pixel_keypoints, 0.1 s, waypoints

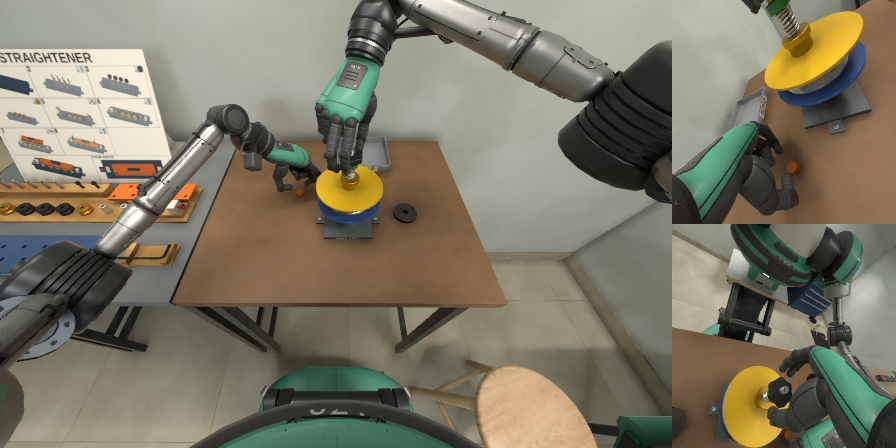R 27 -121 409, 0 60 80, -50 69 -52, 53, tips 15 15 124, 24 84 125, 6 84 125, -10 40 66, -22 39 59. L -94 -92 591, -1 60 80, -92 31 -24, 17, tips 17 -24 106, 17 -70 108, 6 -44 74, -10 -40 67, -21 -39 59. Base. Head 0 45. Camera 1267, 0 -60 -80

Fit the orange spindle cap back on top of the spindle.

R518285503522381498505412507t500503500i500495500m500495500r500500501l501500501 L454384501453449500470442502t500500499i500500500m500500500r500500500l500500500 B500500500 E499496
